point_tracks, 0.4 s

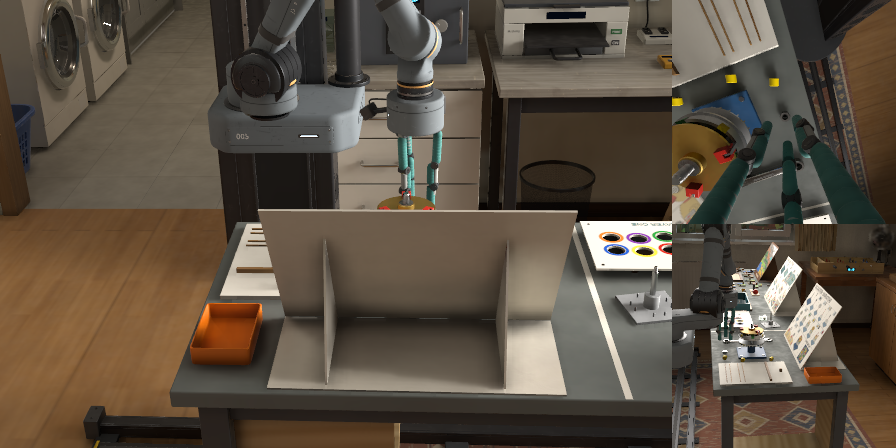R 147 -48 1689, 5 89 45, -32 -41 85, 37. Base. Camera 1593, -4 -89 -45
0: (414.5, 135.5, 1.635)
1: (421.3, 202.8, 1.664)
2: (408.9, 190.8, 1.713)
base: (0.000, 0.000, 0.000)

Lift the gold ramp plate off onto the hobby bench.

0: (413.3, 98.6, 1.586)
1: (421.0, 168.4, 1.616)
2: (405.4, 157.4, 1.663)
